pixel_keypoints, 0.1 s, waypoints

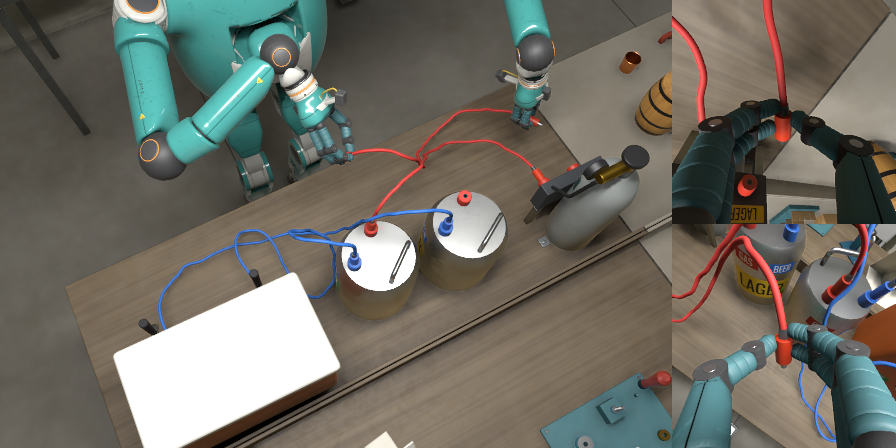R 20 -144 1205, 53 72 45, -42 68 -60, 9, tips 0 -14 145, 12 11 146, -12 13 147. L 452 -253 1401, 23 37 90, 59 -79 17, 9, tips 0 14 145, 12 -11 147, -12 -14 147. Base. Camera 2164, 0 -39 -92

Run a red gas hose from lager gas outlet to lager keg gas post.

R522302499560371480555380485t500524488i500482491m500478490 L707307494706346493700355495t500474486i500520490m500521491 B500500500
